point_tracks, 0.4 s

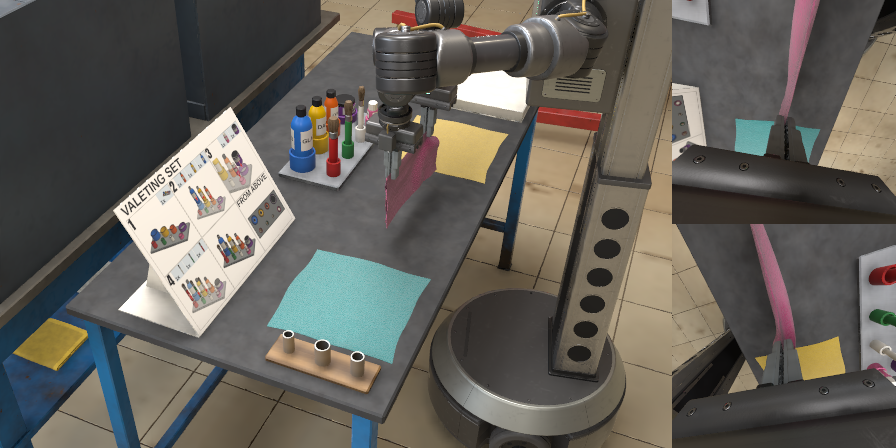R 212 -217 1828, 0 80 60, -89 -27 37, 3. L 120 -111 1687, 0 80 60, 89 28 -37, 2. Base. Camera 1110, 0 -80 -60
0: (430.2, 81.9, 1.756)
1: (431.2, 130.2, 1.824)
2: (422.0, 127.9, 1.832)
10: (393.5, 121.9, 1.614)
11: (395.9, 172.4, 1.682)
12: (386.3, 169.8, 1.691)
base: (0.000, 0.000, 0.000)

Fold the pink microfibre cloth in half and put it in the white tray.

0: (429.7, 80.3, 1.761)
1: (431.3, 128.5, 1.828)
2: (421.2, 126.0, 1.838)
10: (393.3, 120.2, 1.619)
11: (395.3, 170.6, 1.687)
12: (386.4, 168.2, 1.695)
